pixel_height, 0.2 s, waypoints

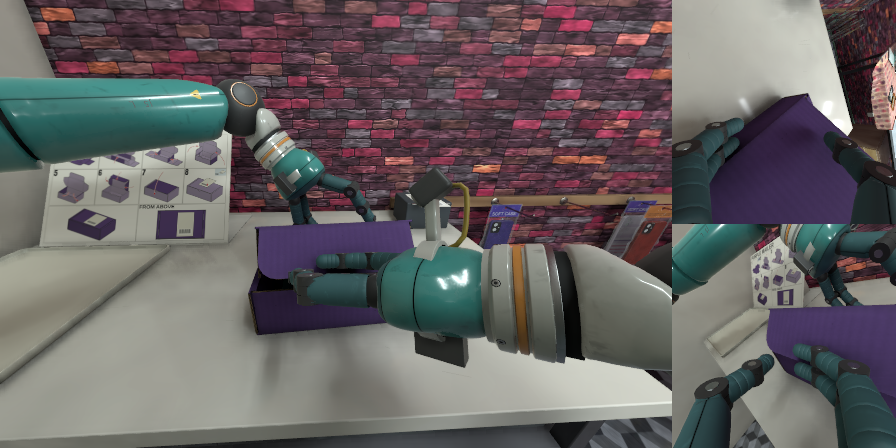R -20 137 191, -77 31 56, 64 33 70, 20, tips 0 -19 146, 12 18 146, -12 19 147. L 11 155 353, 63 77 -1, 70 -58 -42, 91, tips 0 53 146, 12 -52 147, -12 -58 146. Base. Camera 251, 0 39 92, 100 0 0

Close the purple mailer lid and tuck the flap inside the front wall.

R316260119500500500504t500500500i500507501m500502500 L343227096499499500484t500500500i500500500m500516501 B500500500
